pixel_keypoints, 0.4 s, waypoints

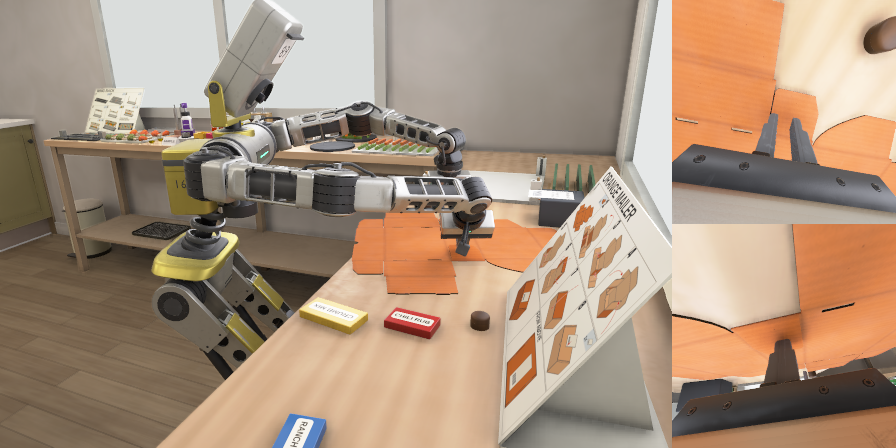R 299 52 1157, 10 53 84, -99 1 11, 0. L 313 -29 1364, 5 91 41, 99 -1 -11, 18. Base. Camera 466, -4 -94 -33

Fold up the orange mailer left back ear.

R630497504629537503617537503 L611428532612483540605483538 B500500500
